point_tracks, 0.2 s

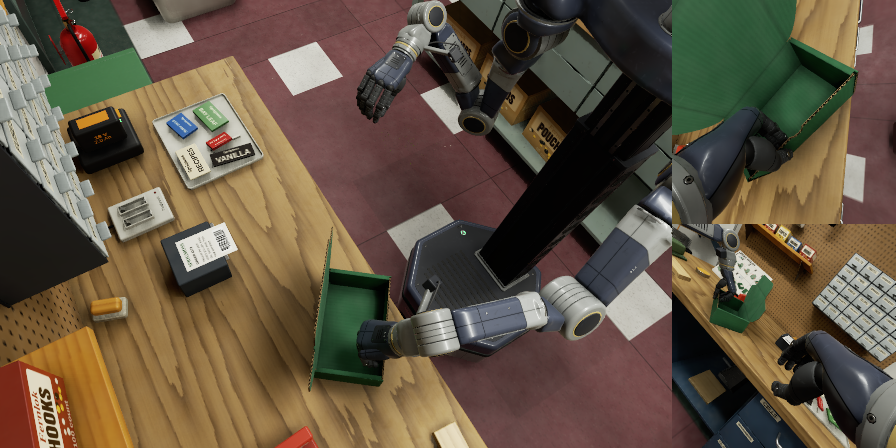R 98 -254 1091, -31 75 58, -48 41 -78, 26, tips 15 26 125, 21 68 126, 4 67 125, -12 68 122, -28 70 109. L 97 252 974, 19 54 82, 93 18 -33, 0, tips 14 -41 124, 18 -54 126, 4 -53 125, -13 -47 120, -27 -51 109. Base. Camera 1899, 5 -47 -88
0: (397.4, 63.5, 1.021)
1: (381.5, 110.7, 1.109)
2: (373.2, 115.2, 1.073)
3: (0.015, 0.026, 0.125)
4: (0.021, 0.068, 0.126)
5: (0.004, 0.067, 0.125)
6: (-0.012, 0.068, 0.122)
7: (-0.028, 0.070, 0.109)
10: (375.3, 324.6, 0.875)
11: (386.9, 346.9, 0.970)
12: (377.6, 344.3, 0.977)
13: (0.014, -0.041, 0.124)
14: (0.018, -0.054, 0.126)
15: (0.004, -0.053, 0.125)
16: (-0.013, -0.047, 0.120)
17: (-0.027, -0.051, 0.109)
base: (0.000, 0.000, 0.000)

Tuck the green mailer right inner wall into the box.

0: (397.2, 63.7, 1.021)
1: (381.4, 110.8, 1.109)
2: (373.0, 115.4, 1.073)
3: (0.015, 0.026, 0.124)
10: (374.5, 322.5, 0.880)
11: (386.9, 344.3, 0.976)
12: (377.5, 342.0, 0.982)
13: (0.015, -0.067, 0.112)
14: (0.019, -0.037, 0.118)
15: (0.004, -0.050, 0.124)
16: (-0.011, -0.044, 0.119)
